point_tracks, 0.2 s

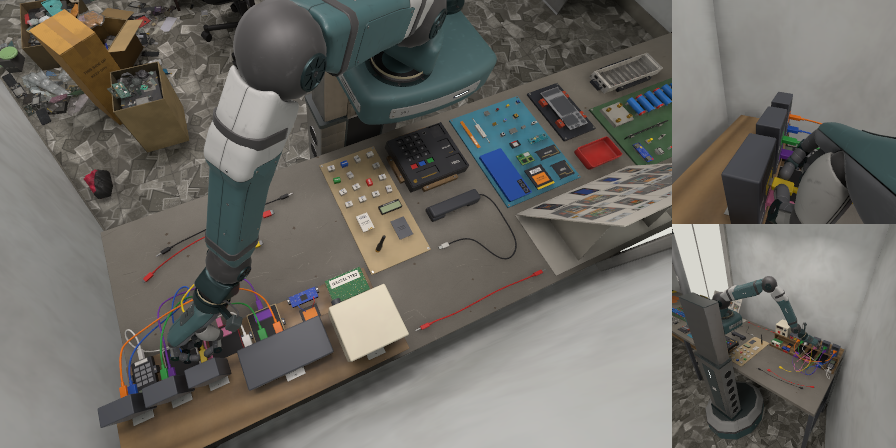R -264 268 686, 13 82 56, -97 23 -11, 1, tips 15 34 107, 19 57 109, 7 45 62. Base. Camera 1690, 3 -38 -93
0: (179.3, 317.6, 0.619)
1: (207.9, 356.0, 0.688)
2: (197.1, 359.0, 0.685)
3: (0.015, 0.034, 0.107)
4: (0.019, 0.057, 0.109)
5: (0.007, 0.045, 0.062)
base: (0.000, 0.000, 0.000)

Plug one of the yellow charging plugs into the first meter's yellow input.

0: (178.2, 320.4, 0.616)
1: (207.4, 358.3, 0.685)
2: (197.3, 361.1, 0.683)
3: (0.022, 0.057, 0.094)
4: (0.024, 0.035, 0.091)
